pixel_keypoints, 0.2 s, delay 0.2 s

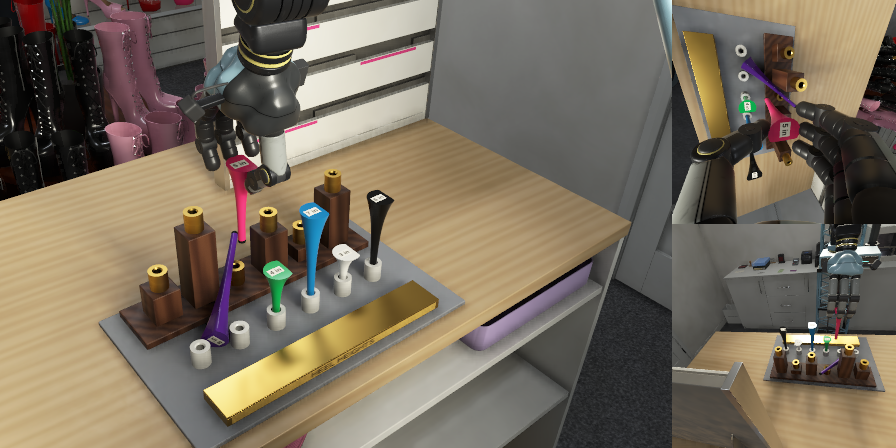R -121 -79 919, -23 60 77, -57 -72 39, 35, tips 0 -29 176, 30 24 177, 0 30 178, -30 24 177. Camera 736, 3 -82 -57

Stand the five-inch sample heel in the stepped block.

R461274567452387564437357557t500506499i500500500m500491498r500500500
